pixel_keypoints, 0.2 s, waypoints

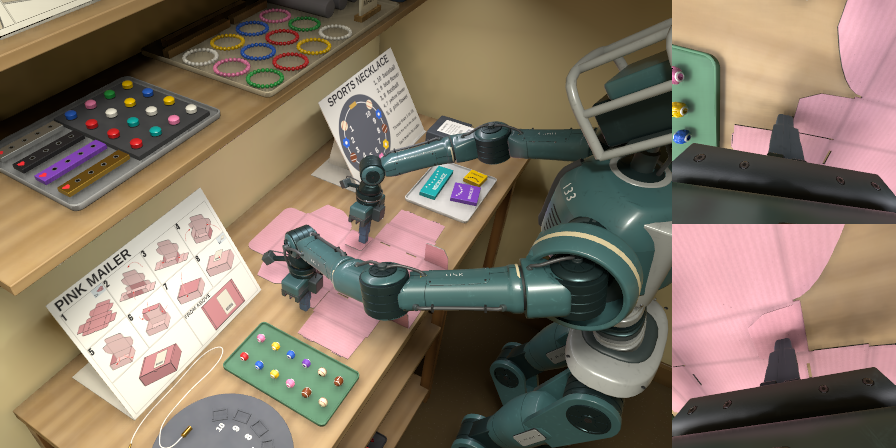R 74 37 1582, -7 82 56, 53 -44 72, 0. L -75 193 1405, 0 75 66, 53 -56 63, 0. Base. Camera 1098, 0 -75 -66

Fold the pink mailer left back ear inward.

R531467503524525503528520503 L465571505469619505465627505 B500500500
